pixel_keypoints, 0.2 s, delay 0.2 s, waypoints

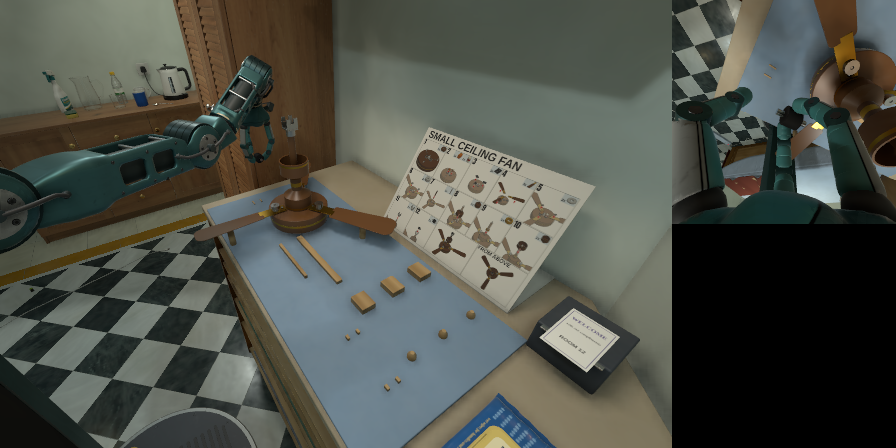R -238 -210 960, 0 84 55, 58 45 -68, 45, tips 0 -50 153, 18 10 155, -19 11 156. Base. Camera 566, -2 -81 -58

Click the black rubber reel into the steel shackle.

R419274391422341400430349406t500500500i490494496m511494496 B500500500
